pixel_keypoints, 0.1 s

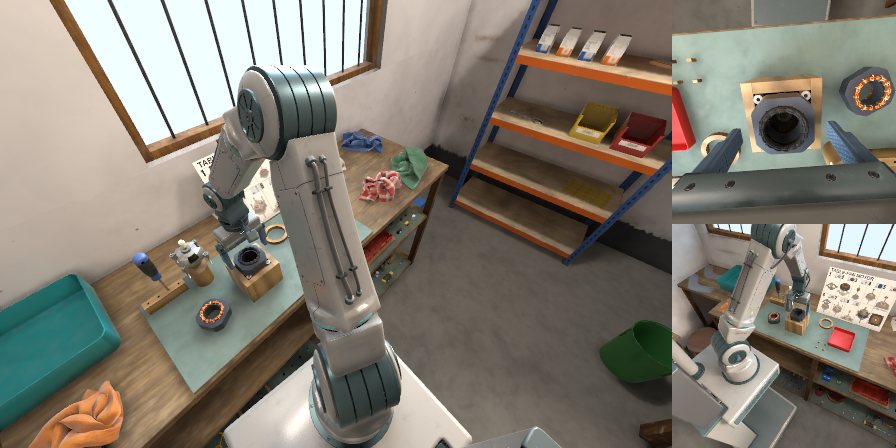R -251 81 780, 0 68 73, -66 55 -51, 104. Base. Camera 780, 0 -68 -73

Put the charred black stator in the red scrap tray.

R402506520 B500500500
